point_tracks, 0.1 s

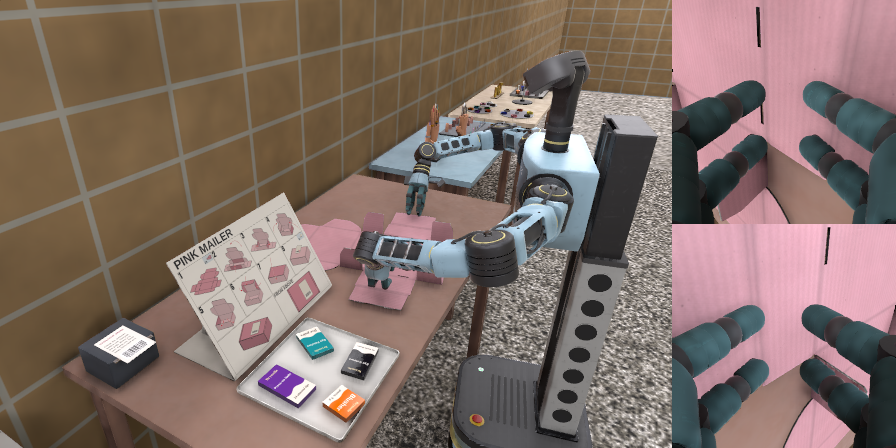R 275 -49 1681, -22 95 -24, -25 -29 -92, 20, tips 19 -18 131, 19 18 131, -19 18 131, -19 -18 131. L 133 137 1327, 24 35 90, -23 93 -30, 20, tips 18 18 131, 19 -18 131, -19 -18 131, -19 18 131. Base. Camera 789, -2 -89 -46
0: (418.9, 177.8, 1.710)
1: (413.3, 210.9, 1.699)
2: (412.1, 207.3, 1.663)
3: (0.019, -0.018, 0.131)
4: (0.019, 0.018, 0.131)
5: (-0.019, 0.018, 0.131)
6: (-0.019, -0.018, 0.131)
10: (375.8, 260.0, 1.218)
11: (381.3, 279.1, 1.321)
12: (384.2, 265.4, 1.333)
13: (0.018, 0.018, 0.131)
14: (0.019, -0.018, 0.131)
15: (-0.019, -0.018, 0.131)
16: (-0.019, 0.018, 0.131)
base: (0.000, 0.000, 0.000)

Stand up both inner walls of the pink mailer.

0: (421.3, 173.2, 1.752)
1: (415.8, 205.2, 1.738)
2: (414.8, 201.2, 1.702)
3: (0.019, -0.017, 0.131)
10: (367.8, 274.0, 1.160)
11: (374.9, 291.1, 1.265)
12: (377.9, 276.5, 1.275)
13: (0.018, 0.017, 0.131)
